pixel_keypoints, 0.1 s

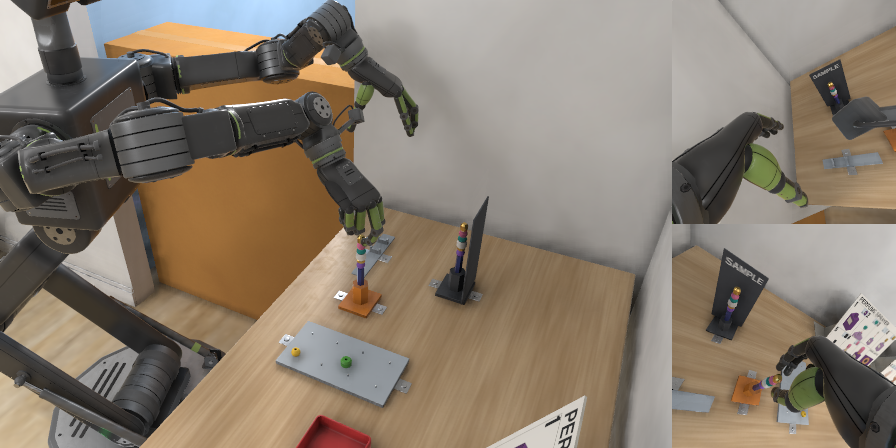R 42 15 1004, 1 83 55, 73 37 -58, 25, tips 15 27 125, 24 67 126, 6 66 125, -10 41 65, -22 40 59. L 89 -190 1127, 1 83 56, -99 -7 12, 96, tips 15 12 123, 21 -106 124, 4 -106 125, -13 -107 122, -28 -104 102. Base. Camera 1515, -1 -83 -56

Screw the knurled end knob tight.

R523405487514491485532503490t500500500i500500500m500500500r500499501l501499501 L546267500515354500573358500 B500500500
